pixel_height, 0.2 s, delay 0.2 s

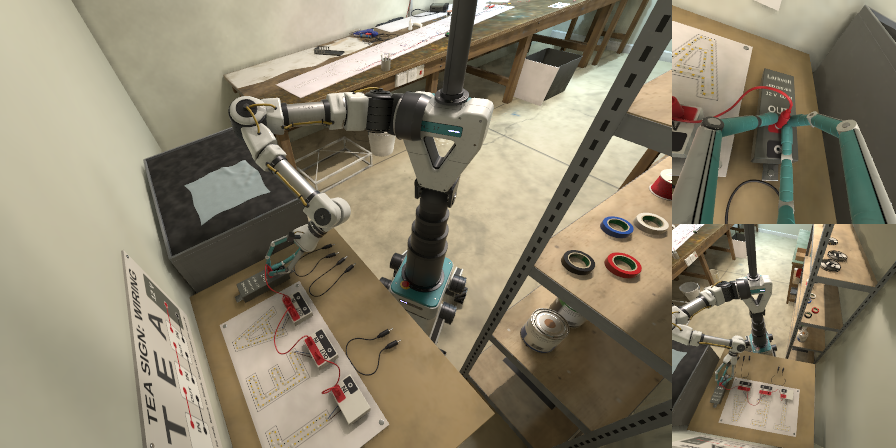R -293 784 574, -77 60 -20, -21 6 98, 9, tips 0 -16 199, 8 6 198, -3 6 197. Base. Camera 835, -8 72 69, 99 11 0

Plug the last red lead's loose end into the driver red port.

R269267060506499482513t500494500i508503500m490503501 B500500500
